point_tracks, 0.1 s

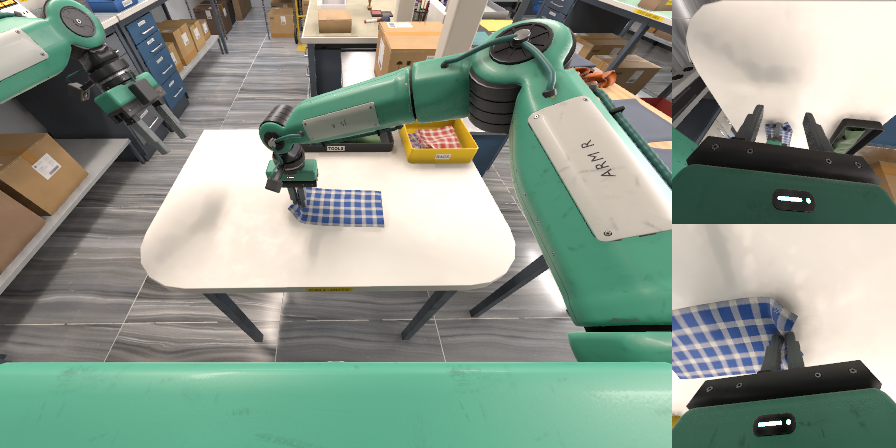R -95 -58 647, 5 61 79, -100 0 7, 10. L -366 -187 550, 37 66 65, 16 -74 66, 59. Base. Head 0 52. Camera 490, 0 -61 -79
0: (290.0, 164.4, 0.552)
1: (304.5, 200.9, 0.646)
2: (293.3, 201.0, 0.648)
10: (121.0, 83.8, 0.472)
11: (181.3, 130.5, 0.576)
12: (160.1, 148.7, 0.524)
base: (0.000, 0.000, 0.000)
head: (-0.001, 0.908)

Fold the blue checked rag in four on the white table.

0: (292.6, 165.9, 0.555)
1: (305.7, 202.0, 0.649)
2: (296.5, 202.1, 0.651)
10: (121.2, 83.7, 0.472)
11: (181.5, 130.5, 0.576)
12: (160.2, 148.6, 0.524)
